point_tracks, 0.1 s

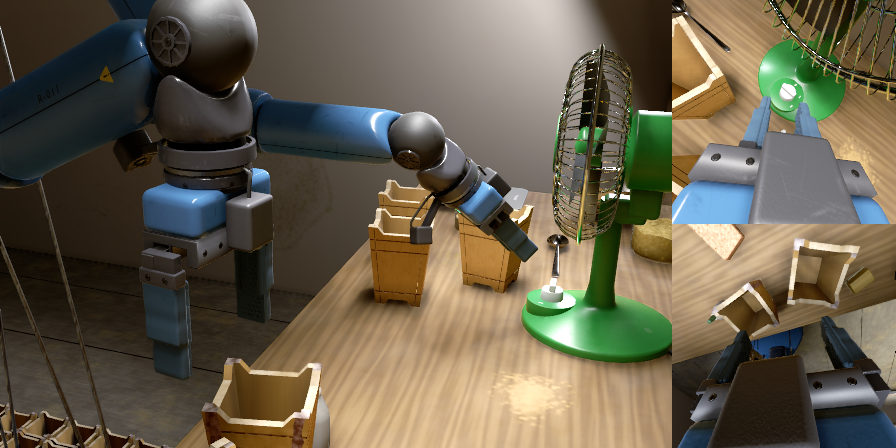R -94 83 580, -1 95 32, -47 28 -84, 94. L 257 29 1047, 69 61 39, 24 32 -92, 35. Camera 1356, 1 -95 -32
0: (208.1, 181.8, 0.541)
1: (255.6, 302.4, 0.627)
2: (167.4, 361.5, 0.532)
10: (464.3, 190.1, 1.000)
11: (526.1, 250.1, 1.022)
12: (508.0, 236.9, 1.072)

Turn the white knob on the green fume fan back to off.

0: (209.8, 209.7, 0.548)
1: (256.5, 325.2, 0.634)
2: (169.6, 387.6, 0.539)
10: (463.5, 204.5, 1.007)
11: (524.9, 263.9, 1.029)
12: (506.9, 250.0, 1.079)
